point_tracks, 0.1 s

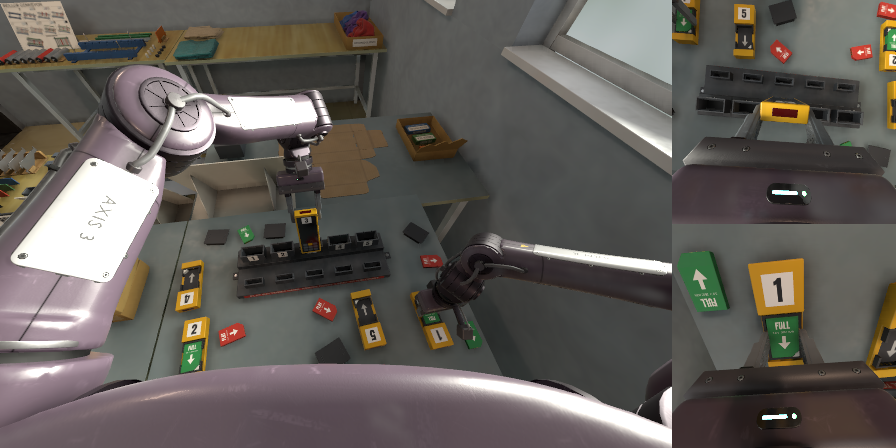R 257 239 663, 0 58 81, -98 15 -11, 41. L -79 -22 636, 8 89 45, -99 13 -9, 57. Base. Head 0 54. Camera 1553, 0 -59 -81
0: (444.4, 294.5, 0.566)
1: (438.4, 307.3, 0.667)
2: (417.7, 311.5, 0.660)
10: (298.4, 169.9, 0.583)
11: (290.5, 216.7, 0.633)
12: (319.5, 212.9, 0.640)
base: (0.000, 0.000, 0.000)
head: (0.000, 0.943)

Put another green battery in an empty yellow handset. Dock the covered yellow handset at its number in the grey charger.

0: (443.9, 293.4, 0.570)
1: (436.4, 306.8, 0.670)
2: (419.2, 310.3, 0.664)
10: (299.8, 174.6, 0.595)
11: (293.6, 219.7, 0.646)
12: (318.5, 216.5, 0.652)
